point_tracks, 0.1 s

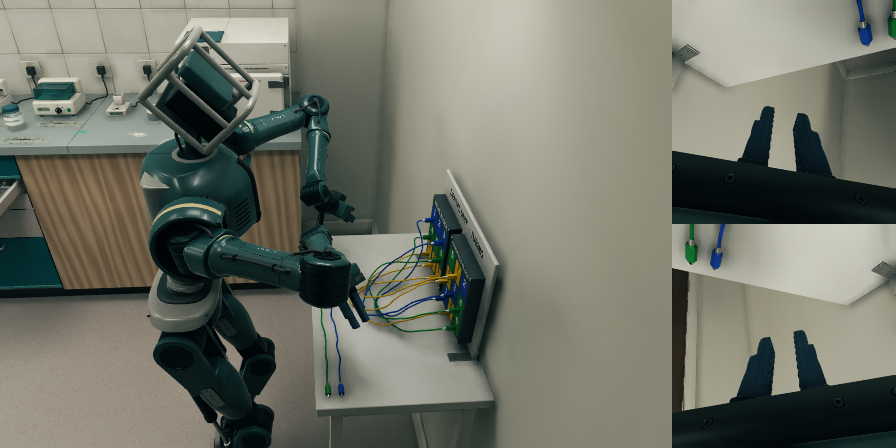R 54 221 1189, 48 88 -2, 72 -38 57, 21. L 35 -22 1577, 44 28 85, -77 -36 52, 21. Base. Camera 1016, 1 -83 -56
0: (333.3, 273.3, 1.191)
1: (351.9, 323.6, 1.177)
2: (364.4, 314.8, 1.201)
10: (328.6, 203.4, 1.475)
11: (341.1, 213.5, 1.588)
12: (351.7, 218.2, 1.566)
base: (0.000, 0.000, 0.000)

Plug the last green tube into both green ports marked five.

0: (326.4, 282.8, 1.189)
1: (339.8, 335.1, 1.170)
2: (354.3, 327.6, 1.190)
10: (321.8, 203.3, 1.482)
11: (330.5, 212.4, 1.599)
12: (342.1, 216.1, 1.582)
